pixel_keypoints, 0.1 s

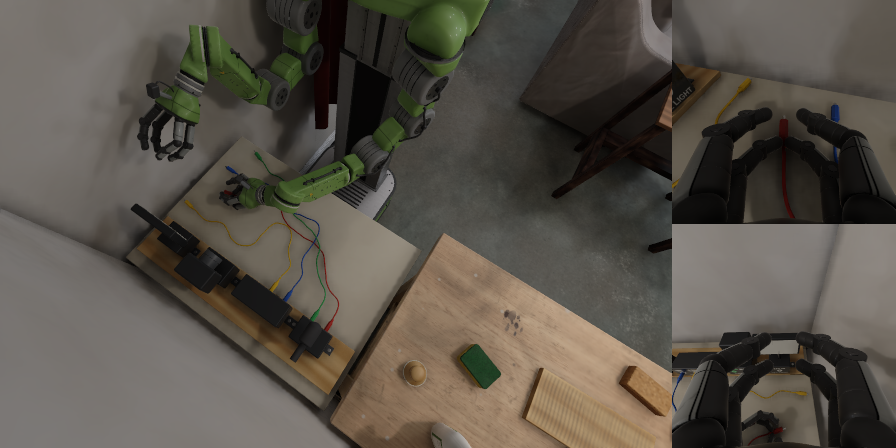R -407 -170 756, -51 84 20, -83 -54 17, 27, tips 18 -21 146, 18 21 146, -18 21 147, -18 -21 147. L -340 -104 1057, -82 -12 56, 36 -87 34, 26, tips 18 21 147, 18 -21 147, -18 -9 145, -18 9 145. Base. Camera 1007, 4 -35 -93

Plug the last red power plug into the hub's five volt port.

R345318500330395501318382499m500500500r500499500 L426459488401451485396474481t500500500i500500500m500515492r500485492 B500500500
